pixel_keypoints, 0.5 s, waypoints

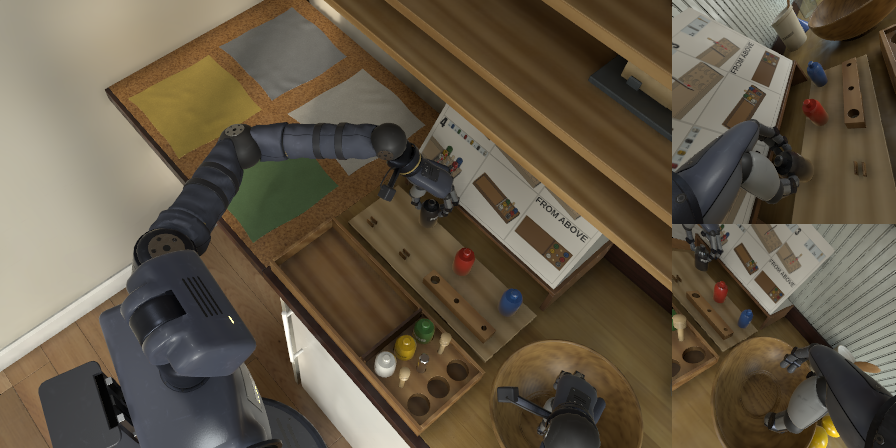R 370 314 1123, 0 50 87, 56 -72 42, 69, tips 15 5 124, 24 89 125, 6 89 126, -10 40 66, -21 39 59. L 208 -37 1442, 4 47 88, -97 -19 15, 35, tips 16 -21 124, 24 -71 125, 6 -71 125, -10 -42 56, -22 -41 51. Base. Camera 1332, 0 -50 -87

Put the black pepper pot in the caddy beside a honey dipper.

R736742500702807499726738501t500500500i500499500m500500500r500500499l500500500 L602437451588480453607484455t501483496i499508498m500508498r500500500l501500501
